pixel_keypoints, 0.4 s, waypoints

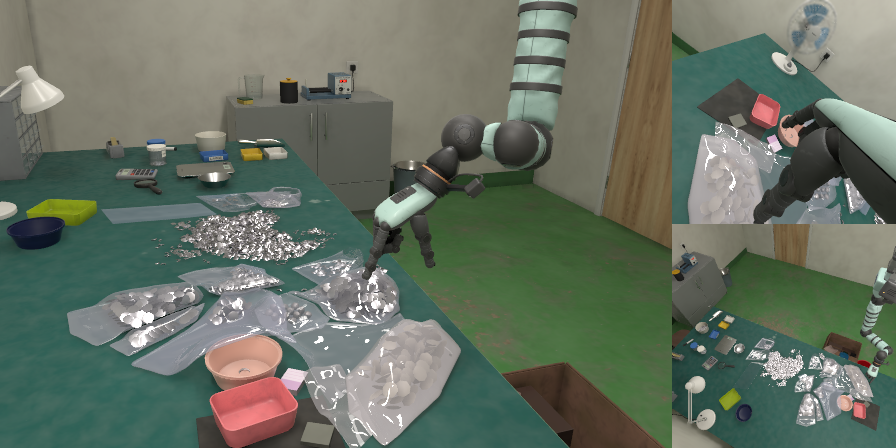R 103 70 977, -1 93 36, -96 10 -27, 72, tips 15 -12 123, 26 105 125, 5 43 74, -11 40 66, -27 38 60. Base. Camera 661, 1 -93 -36

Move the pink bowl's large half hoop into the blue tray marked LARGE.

R530463484543559493500565491t500512501i499488501m500500500r500500500l500500500
